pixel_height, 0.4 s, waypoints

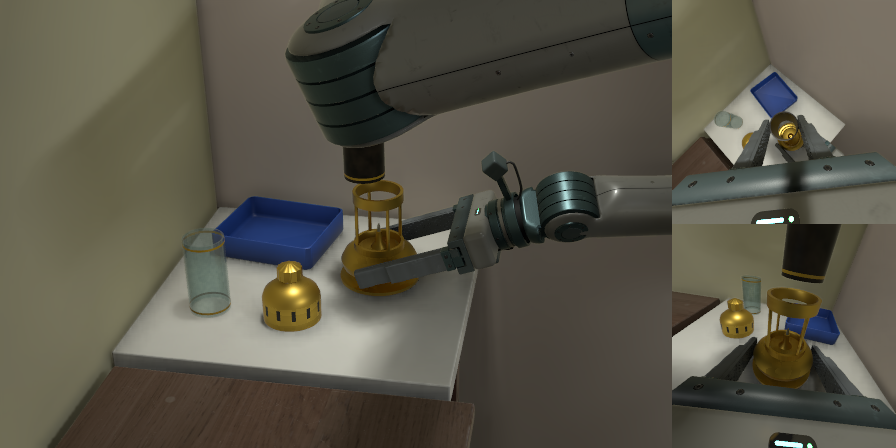R 24 646 1176, -92 35 21, 22 0 98, 99. L 15 432 1185, -29 88 37, 79 1 61, 51. Base. Camera 675, -2 45 89, 100 4 0

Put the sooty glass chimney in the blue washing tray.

R373256029500500500490 L287105214501501500495 B500500500
